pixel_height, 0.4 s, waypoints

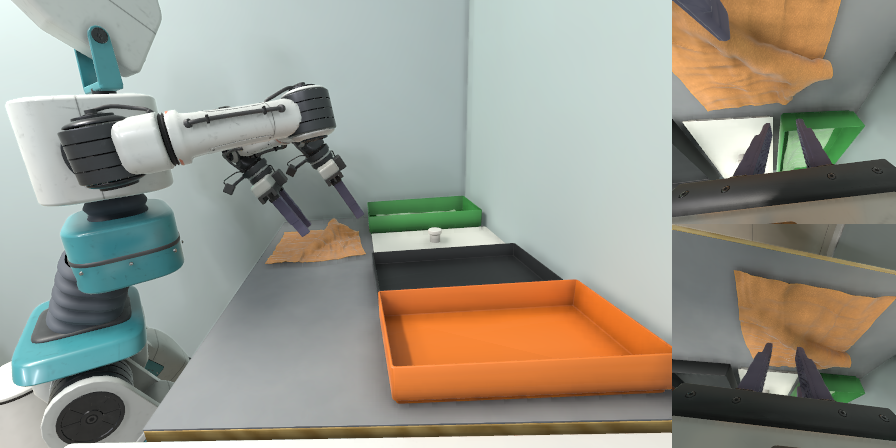R -106 263 866, 53 85 5, 1 -7 100, 40. L 36 250 947, 48 87 13, -14 -7 99, 43. Base. Camera 330, -2 29 96, 100 9 0

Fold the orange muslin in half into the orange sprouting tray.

R287228053492503504500 L348222053491497502500 B500500500
